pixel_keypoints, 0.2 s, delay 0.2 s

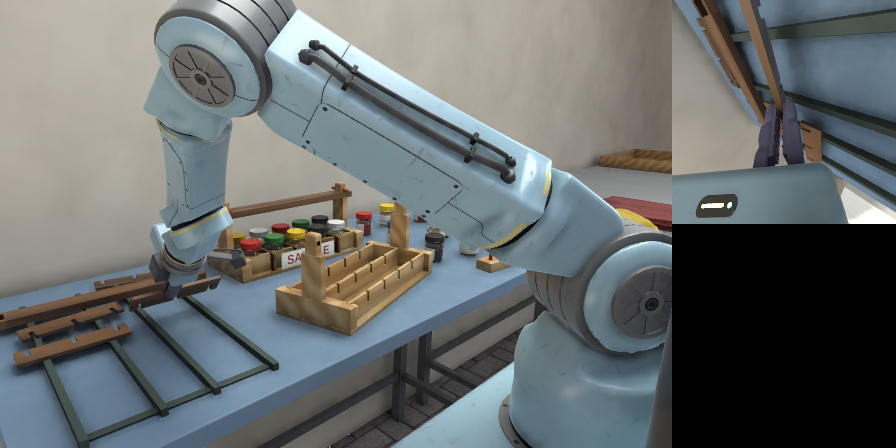R -275 108 812, -41 61 68, 49 77 -40, 5. Base. Camera 383, 0 -97 -26

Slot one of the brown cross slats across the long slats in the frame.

R349489484331548484336564486
